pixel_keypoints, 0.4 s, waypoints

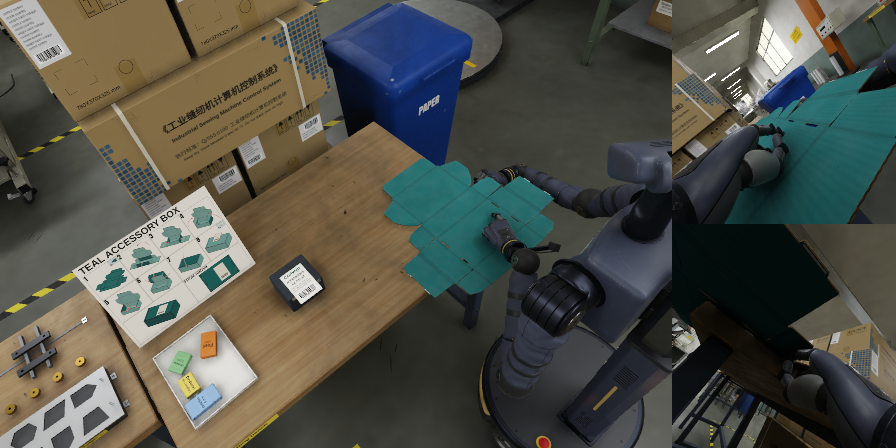R 484 -95 1642, -76 64 5, -41 -43 -80, 0, tips 33 78 94, 29 105 123, 6 40 64, -10 38 59, -22 38 54. L 502 37 1487, 3 19 98, 26 95 -19, 0, tips 32 -82 89, 28 -113 121, 6 -40 64, -10 -37 58, -22 -37 54. Base. Camera 2047, -14 -60 -79

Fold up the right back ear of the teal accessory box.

R661405478641451484639448484t500500500i500506498m500500501r500500500l500500500 L669506506658522505656513505t500510511i501507502m500500500r500500500l500500500 B500500501
